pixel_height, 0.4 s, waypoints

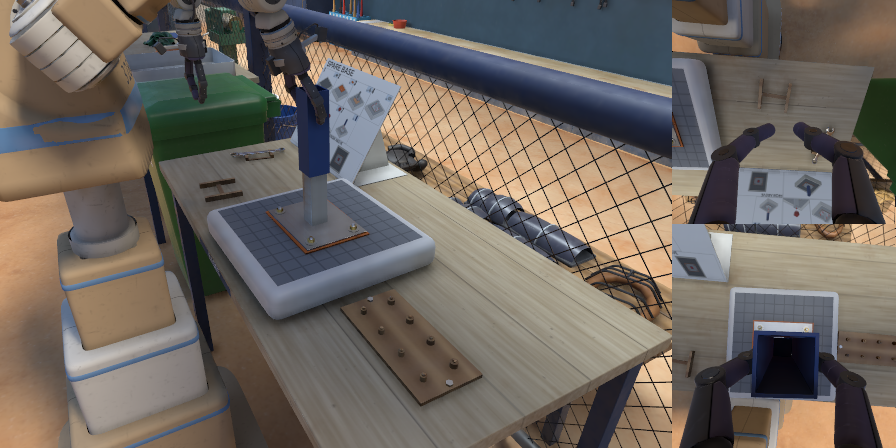R -47 288 932, 32 93 19, 51 0 -86, 40, tips 0 -29 146, 0 28 146. L -350 339 1248, 0 100 0, -56 0 83, 20, tips 0 19 146, 0 -18 146. Base. Camera 599, 0 50 87, 100 1 0

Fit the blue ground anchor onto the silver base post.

R312139257500500500485t500531488i500459480 L198095260t500499500i500500500
